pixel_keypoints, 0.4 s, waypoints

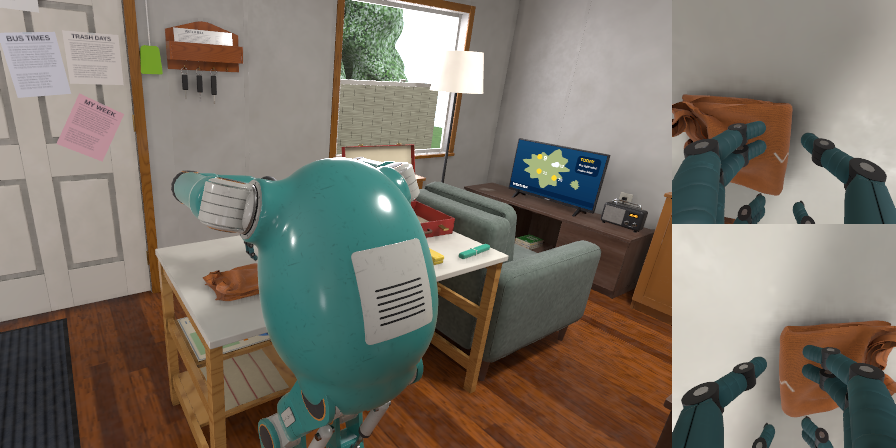R -191 139 1370, -19 93 33, -82 4 -57, 38, tips 0 -27 145, 12 28 146, -12 27 146. L -254 104 1457, -13 97 23, 81 -3 58, 37, tips 0 27 145, 12 -28 146, -12 -27 146. Base. Camera 684, 6 -94 -34

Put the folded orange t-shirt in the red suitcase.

R442530505445579507426582503t500498501i500500501m500500501 L425511505431560506413562503t500502501i500500501m500499501
